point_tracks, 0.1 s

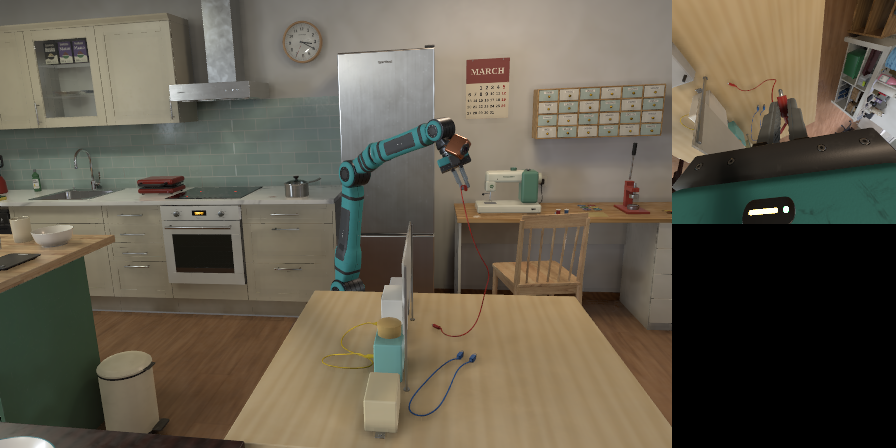R 462 -138 1856, 36 92 -12, 91 -38 -18, 12. Base. Camera 776, -4 -97 -22
0: (450.5, 154.3, 1.870)
1: (459.3, 186.4, 1.859)
2: (467.7, 182.9, 1.853)
base: (0.000, 0.000, 0.000)

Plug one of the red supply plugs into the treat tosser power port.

0: (445.2, 137.3, 1.903)
1: (459.5, 165.8, 1.876)
2: (464.4, 162.7, 1.870)
